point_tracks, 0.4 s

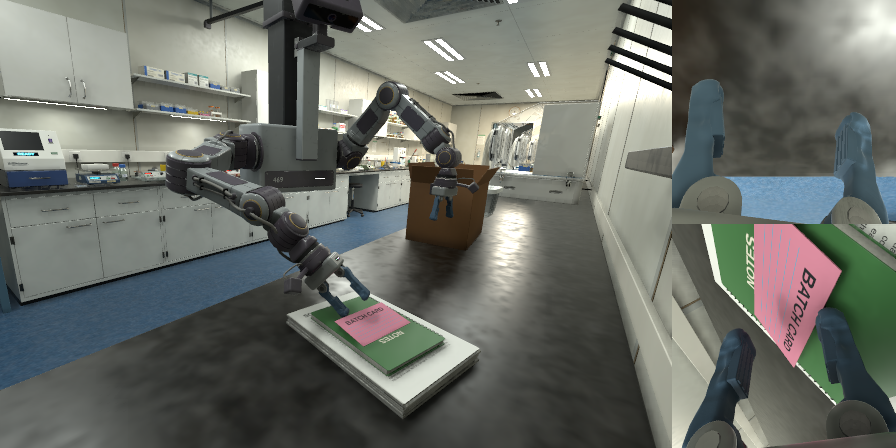R 30 145 607, 68 73 -5, -67 65 35, 40. L 335 -28 1022, -4 97 23, -78 11 -61, 72. Base. Camera 356, 4 -97 -23
0: (307.9, 253.1, 0.613)
1: (362.4, 290.6, 0.596)
2: (340.4, 308.9, 0.617)
10: (445.4, 176.1, 0.995)
11: (432.1, 215.6, 0.994)
12: (449.1, 212.9, 1.050)
base: (0.000, 0.000, 0.000)

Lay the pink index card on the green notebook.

0: (289.1, 238.7, 0.618)
1: (348.3, 270.8, 0.596)
2: (315.8, 299.0, 0.629)
10: (445.3, 176.1, 0.995)
11: (432.0, 215.6, 0.994)
12: (449.0, 212.9, 1.050)
